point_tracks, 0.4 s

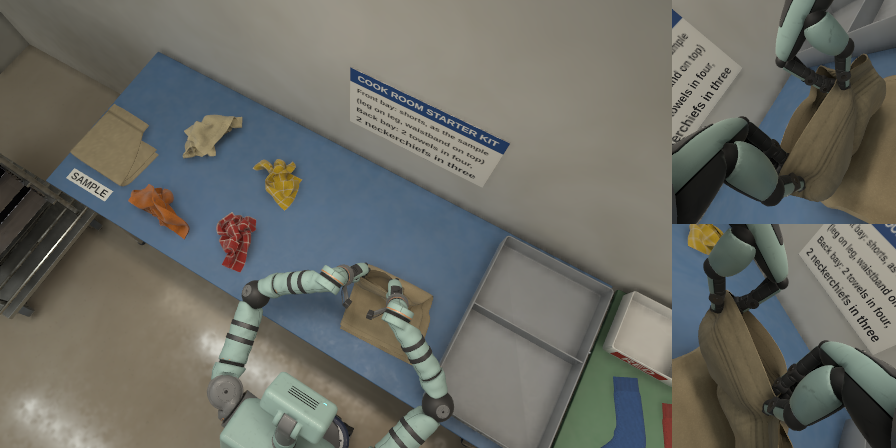R 178 219 1555, 2 30 95, 13 -95 29, 0, tips 14 25 104, 18 38 104, 4 38 105. L 81 170 1575, 6 31 95, -80 58 -14, 0, tips 13 -25 104, 17 -37 104, 4 -33 103. Base. Camera 1707, -2 -34 -94
0: (393.8, 284.5, 1.441)
1: (390.1, 294.3, 1.552)
2: (390.7, 288.0, 1.558)
3: (0.014, 0.025, 0.104)
4: (0.018, 0.038, 0.104)
5: (0.004, 0.038, 0.105)
10: (359.3, 266.9, 1.461)
11: (357.4, 277.1, 1.573)
12: (362.3, 273.5, 1.576)
13: (0.013, -0.025, 0.104)
14: (0.017, -0.037, 0.104)
15: (0.004, -0.033, 0.103)
base: (0.000, 0.000, 0.000)

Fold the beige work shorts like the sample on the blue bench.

0: (393.5, 285.0, 1.439)
1: (389.8, 294.7, 1.550)
2: (390.5, 288.5, 1.556)
3: (0.017, 0.059, 0.087)
4: (0.014, 0.017, 0.090)
5: (0.005, 0.026, 0.098)
10: (358.8, 267.4, 1.459)
11: (357.0, 277.5, 1.572)
12: (361.9, 273.8, 1.574)
13: (0.017, -0.059, 0.088)
14: (0.014, -0.016, 0.090)
15: (0.005, -0.026, 0.098)
